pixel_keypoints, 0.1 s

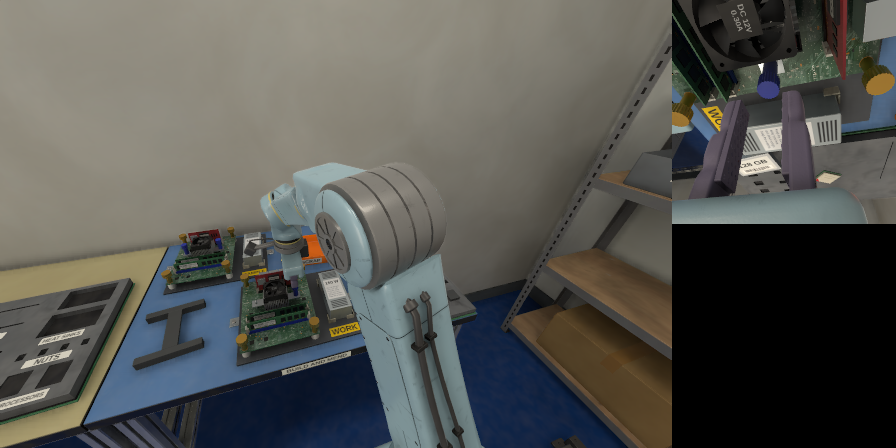R -110 128 622, 0 85 53, -27 -51 82, 26. Camera 528, 0 -85 -53

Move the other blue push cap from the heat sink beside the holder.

R451518507
